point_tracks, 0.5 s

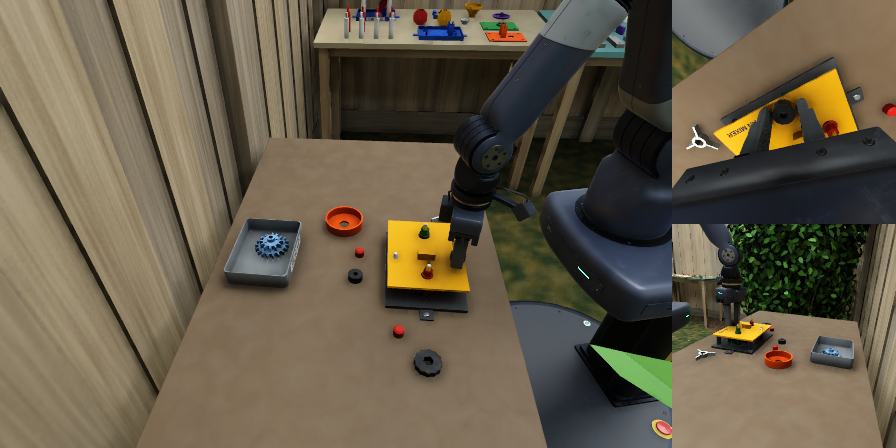R 221 54 795, 2 77 64, -31 61 -72, 34. Base. Camera 617, -2 -77 -64
0: (469.6, 199.5, 0.718)
1: (459.2, 243.1, 0.815)
2: (455.9, 262.9, 0.775)
base: (0.000, 0.000, 0.000)

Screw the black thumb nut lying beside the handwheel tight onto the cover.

0: (469.8, 199.7, 0.718)
1: (445.5, 245.4, 0.810)
2: (470.4, 260.6, 0.779)
